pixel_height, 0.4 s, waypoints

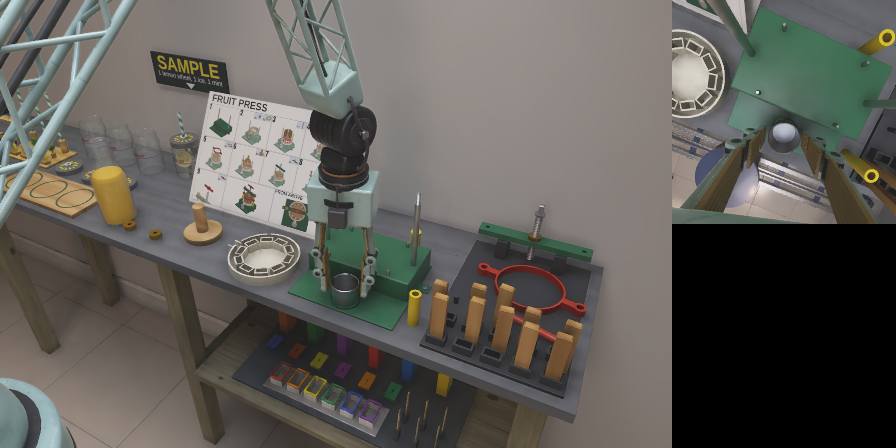R 5 688 812, 0 100 0, 97 0 -24, 70. Camera 737, -1 56 83, 100 2 0

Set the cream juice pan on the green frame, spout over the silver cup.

R344276059500500500503
